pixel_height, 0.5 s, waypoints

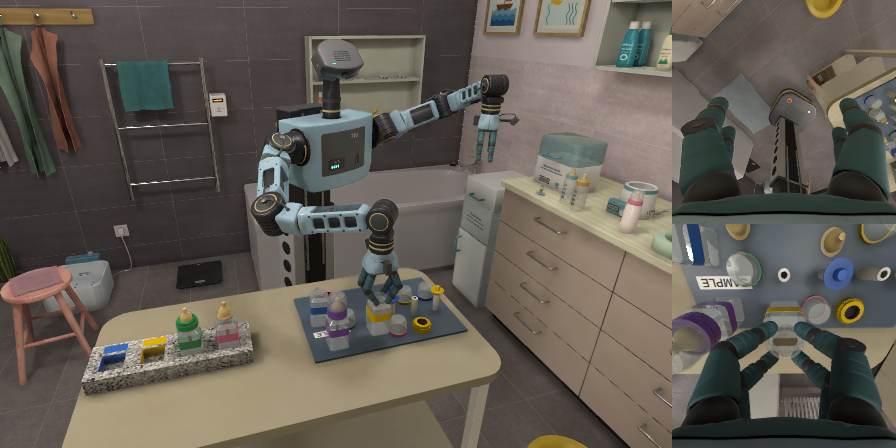R 107 617 891, 0 100 -1, 96 0 28, 16, tips 19 -14 130, 19 18 130, -19 16 131, -19 -14 130. L 504 388 1404, 0 100 0, -30 0 -95, 112, tips 19 66 131, 19 -66 131, -19 -66 131, -19 66 131. Base. Camera 757, 0 42 91, 100 0 0

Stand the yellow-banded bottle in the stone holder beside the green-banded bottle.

R368248277500500500485t499507498i500491497m500487495r500511496 L483152369 B500500500
